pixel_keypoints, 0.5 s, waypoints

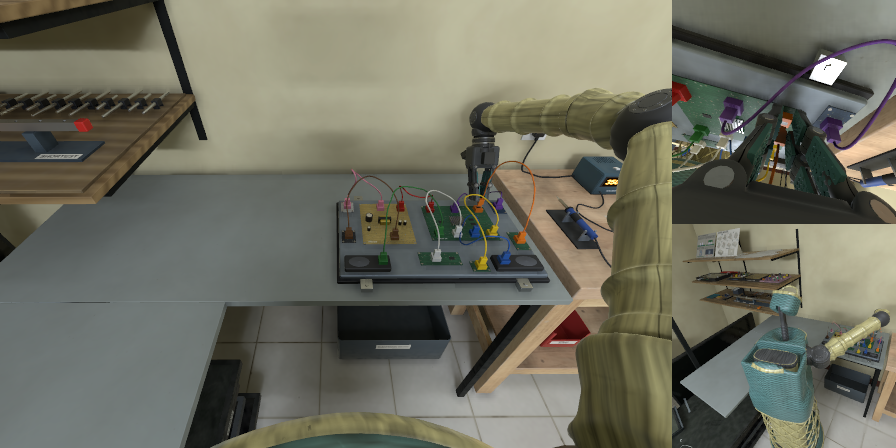R 448 -91 926, 1 98 20, 100 -1 -1, 15. Base. Head -12 42. Camera 1490, 0 -74 -67

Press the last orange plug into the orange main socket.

R643403509636460509642460509 B500500500
